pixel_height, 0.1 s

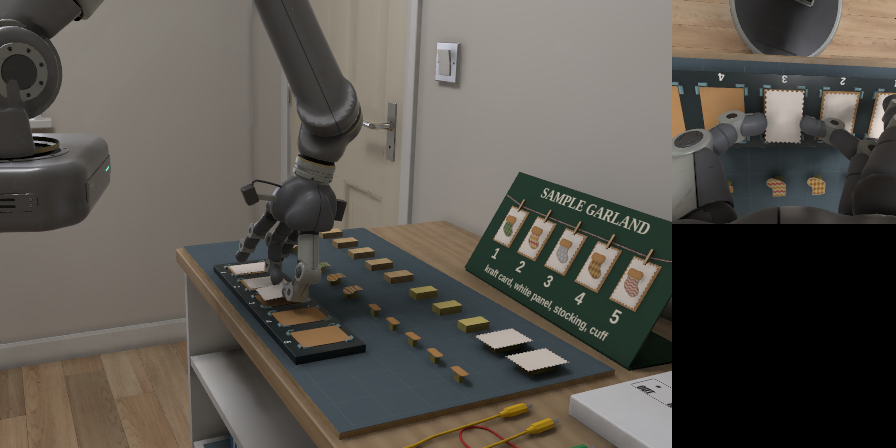R -74 389 1040, -25 97 -4, -40 -7 91, 36, tips 0 -31 158, 30 117 163, 0 28 160, -30 117 163. Base. Camera 427, 1 26 96, 100 -2 0

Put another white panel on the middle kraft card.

R282289035500499500496t500502499i500500500m500498499r500500501 B500500500
